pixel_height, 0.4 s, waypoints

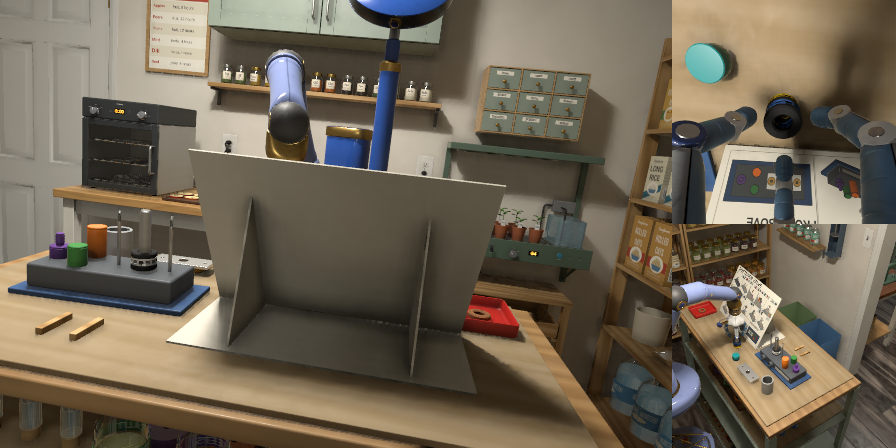R -86 238 848, 0 100 0, 83 0 -55, 56, tips 0 -37 147, 31 18 147, -31 18 147. Base. Camera 313, 2 18 98, 99 -11 0

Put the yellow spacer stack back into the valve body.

R273284024500500500501t500500500i500500500m500500500 B500500500
